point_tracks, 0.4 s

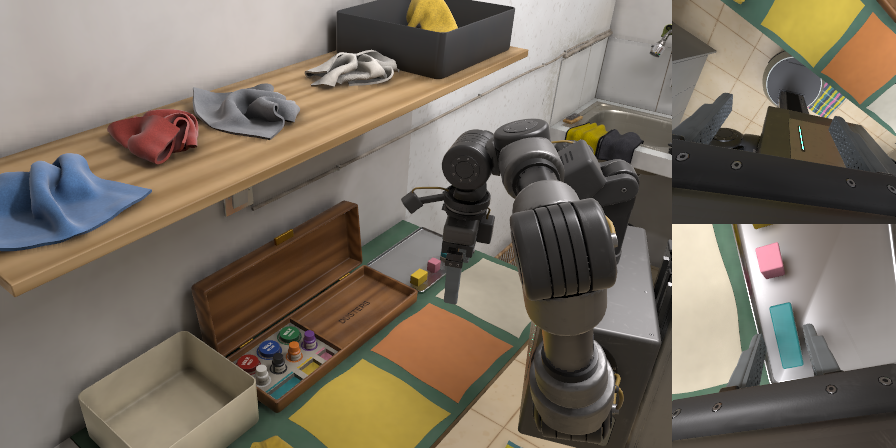R 346 45 1856, -25 94 24, -75 -34 56, 44. L 200 83 1035, 0 85 52, 32 -49 81, 110. Base. Camera 1060, 0 -86 -52
0: (464.8, 199.5, 1.827)
1: (462.0, 242.0, 1.838)
2: (443.5, 234.3, 1.874)
10: (464.3, 210.4, 0.973)
11: (462.8, 252.7, 1.088)
12: (449.6, 296.8, 0.982)
base: (0.000, 0.000, 0.000)

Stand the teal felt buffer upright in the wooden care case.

0: (464.2, 203.9, 1.835)
1: (461.3, 246.2, 1.846)
2: (442.9, 238.4, 1.881)
10: (464.2, 210.4, 0.973)
11: (462.8, 252.6, 1.088)
12: (449.6, 296.8, 0.982)
